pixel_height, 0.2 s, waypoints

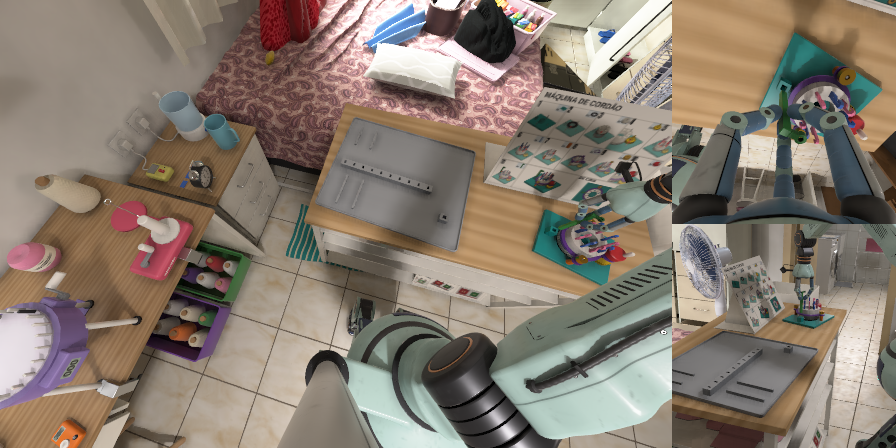R 691 573 238, 0 100 0, 83 0 -56, 8, tips 0 -11 146, 11 7 147, -10 6 146. Base. Camera 704, 0 93 36, 100 0 0

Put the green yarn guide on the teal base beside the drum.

R579220115500500499492t500505497i493496496m507497496 B500500500
